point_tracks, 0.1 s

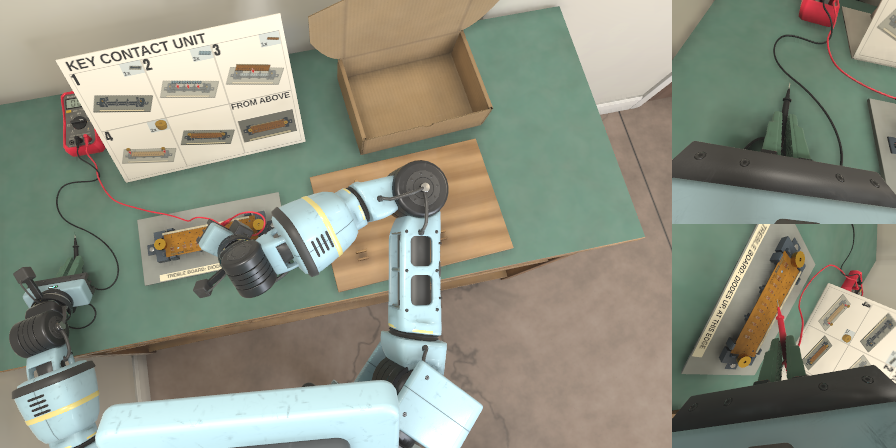R -231 14 951, -44 -28 85, -73 -44 -52, 8. L -565 85 1039, -15 -55 82, 98 -17 7, 8. Base. Camera 1049, 1 -24 -97
0: (234.1, 249.9, 0.849)
1: (224.3, 232.9, 0.958)
2: (212.2, 226.8, 0.944)
10: (55.2, 300.0, 0.940)
11: (80.1, 261.3, 1.040)
12: (66.9, 263.5, 1.038)
base: (0.000, 0.000, 0.000)

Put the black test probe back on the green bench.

0: (234.2, 250.0, 0.849)
1: (222.6, 232.0, 0.956)
2: (213.9, 227.7, 0.946)
10: (55.2, 299.9, 0.940)
11: (84.8, 260.5, 1.041)
12: (62.1, 264.3, 1.037)
